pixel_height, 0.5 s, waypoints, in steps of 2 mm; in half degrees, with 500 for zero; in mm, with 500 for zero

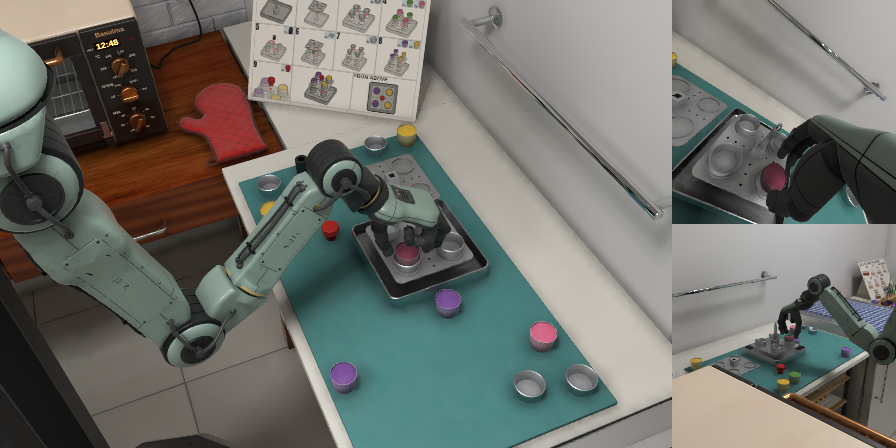R 71 955 861, 0 100 0, 97 0 24, 49, tips 19 22 148, 31 91 150, 8 89 149, -13 50 72. Camera 1866, -4 72 69, 100 6 0

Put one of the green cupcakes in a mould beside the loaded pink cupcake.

R362231468500486500502t500499500i500500500m500501501r500499507
